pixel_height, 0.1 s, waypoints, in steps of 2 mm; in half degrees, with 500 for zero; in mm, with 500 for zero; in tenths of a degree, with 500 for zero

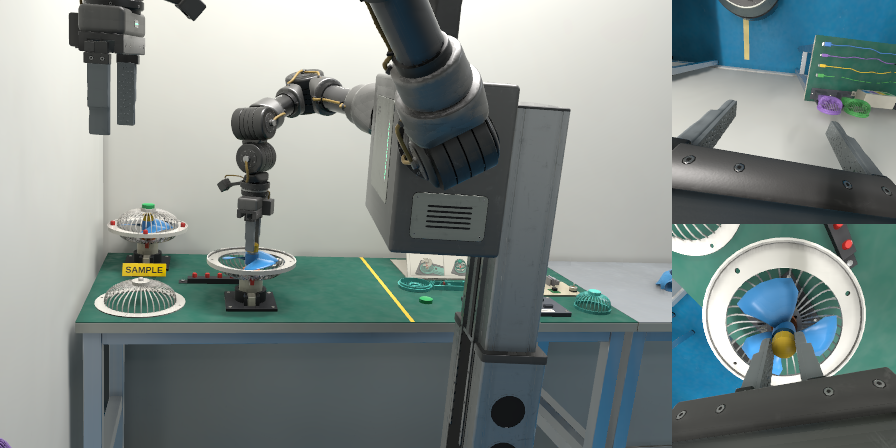R -169 424 1597, 0 100 0, 19 0 98, 27. L -248 76 798, 0 100 0, 6 0 -100, 110. Base. Camera 1368, 2 22 98, 100 -7 0

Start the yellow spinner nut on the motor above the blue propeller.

R251244471500590500474 L113118646 B501500500
